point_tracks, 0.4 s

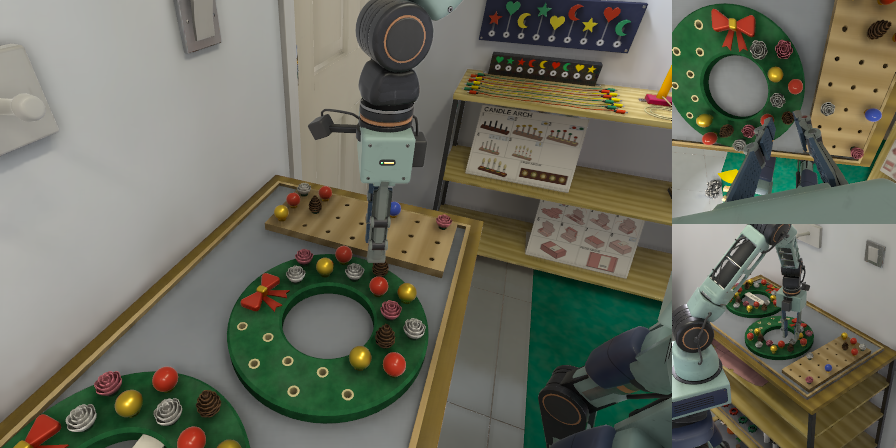R 58 23 587, -1 80 59, 0 -59 80, 35. Base. Camera 471, 1 -81 -59
0: (380.5, 166.5, 0.516)
1: (376.0, 250.7, 0.565)
2: (373.1, 227.5, 0.609)
base: (0.000, 0.000, 0.000)

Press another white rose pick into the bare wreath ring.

0: (385.5, 143.9, 0.580)
1: (381.4, 221.2, 0.629)
2: (377.7, 202.1, 0.673)
